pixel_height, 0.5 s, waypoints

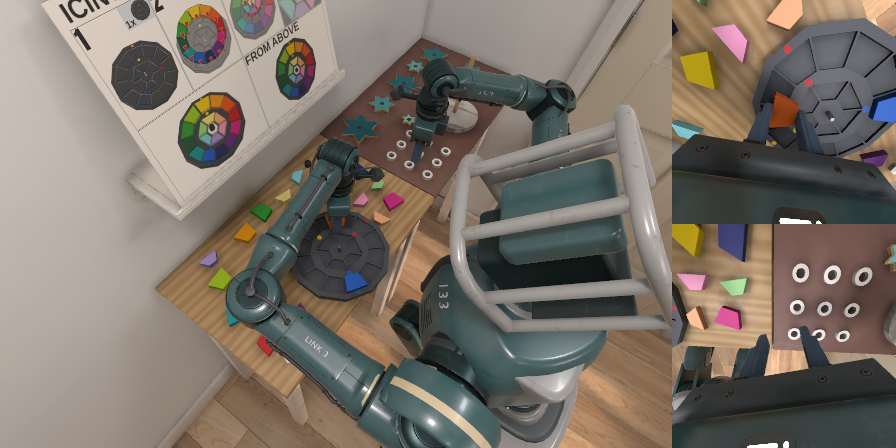R 218 722 684, -1 100 0, 34 0 94, 43. L 17 769 512, 0 100 0, 5 0 -100, 32. Base. Camera 819, 2 84 54, 100 -2 0

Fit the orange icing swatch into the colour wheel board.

R418149097500500500500 L344213048501521500497
